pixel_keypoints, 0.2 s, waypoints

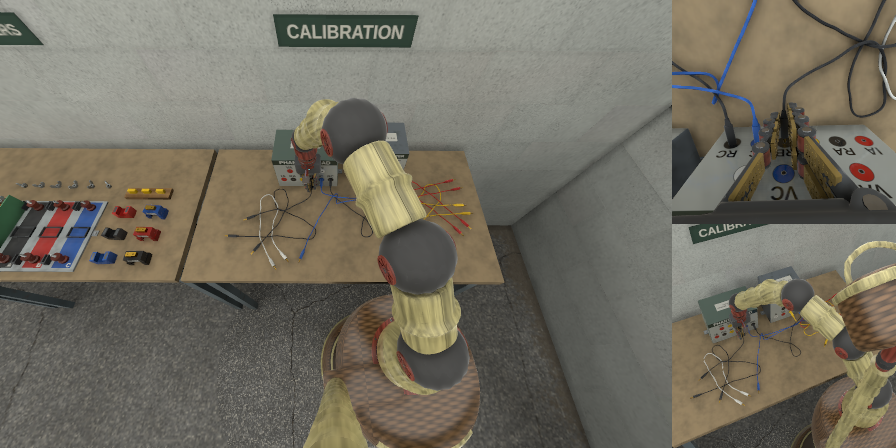R -103 -161 1061, -1 40 92, -100 1 -1, 10. Base. Camera 925, 0 -47 -88

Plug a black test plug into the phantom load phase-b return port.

R471412504476437504472437504 B500501500
